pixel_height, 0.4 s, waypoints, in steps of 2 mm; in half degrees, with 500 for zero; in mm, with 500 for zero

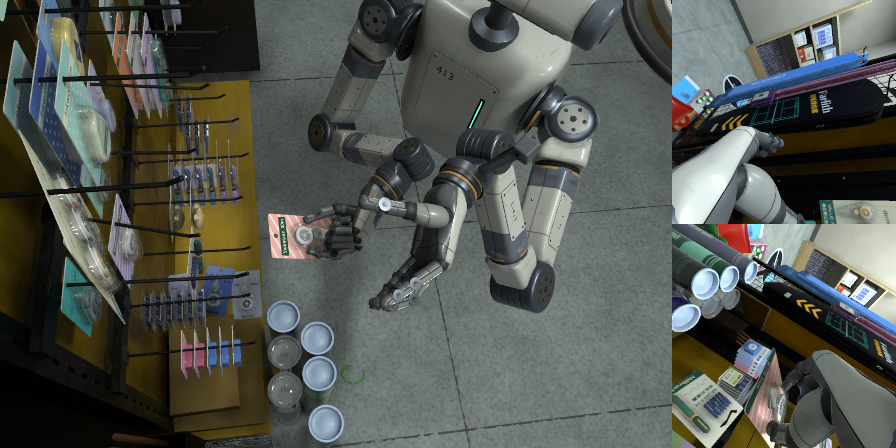R 10 867 390, -97 21 -10, 12 10 -99, 26, tips 13 18 124, 14 73 125, 6 45 63, -10 43 55, -22 42 50. L 83 580 242, -92 -24 -31, -20 -38 90, 96, tips 15 12 123, 21 -106 124, 4 -106 125, -13 -107 122, -28 -104 102. Camera 1381, 5 90 43, 100 -6 0

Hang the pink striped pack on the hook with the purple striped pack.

R303232308487514543485t503529493i504471491m500500501r500500500l501500500 L376251400
